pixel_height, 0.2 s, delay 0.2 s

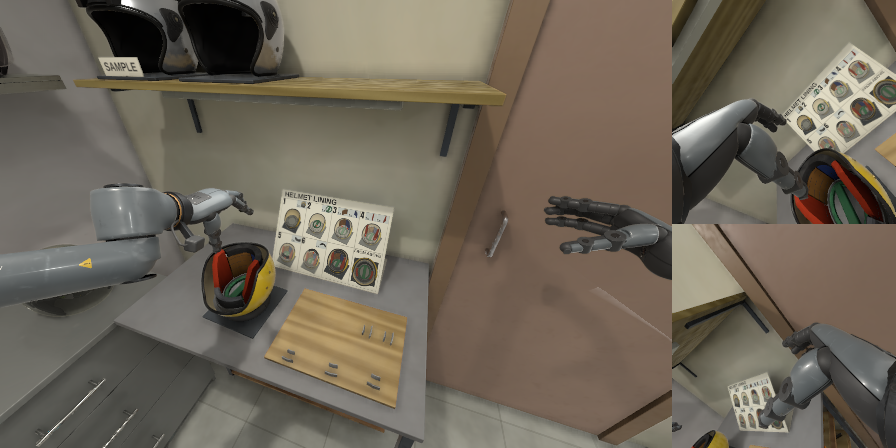R 383 233 347, -87 23 44, 43 -10 90, 96, tips 17 -13 122, 29 106 123, 6 107 125, -18 107 121. L -236 316 462, 0 91 42, -38 39 -84, 93, tips 17 8 123, 29 -102 125, 6 -102 125, -13 -40 67. Base. Camera 615, 0 55 83, 100 0 0

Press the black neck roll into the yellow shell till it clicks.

done
